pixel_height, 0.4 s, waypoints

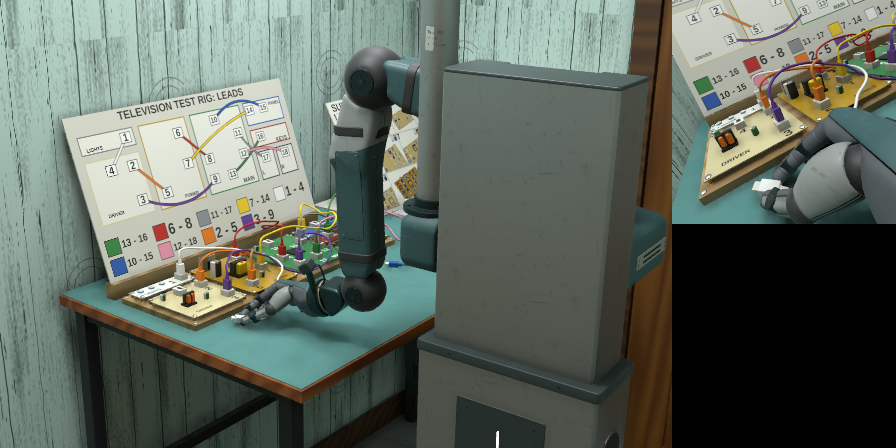R -159 684 1561, -87 47 -16, -18 0 98, 2, tips 15 35 125, 16 59 125, 7 44 66. Base. Camera 698, 0 31 95, 100 0 0

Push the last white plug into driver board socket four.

R245298047500500500498t500509498i501492498m500500497 B500500500
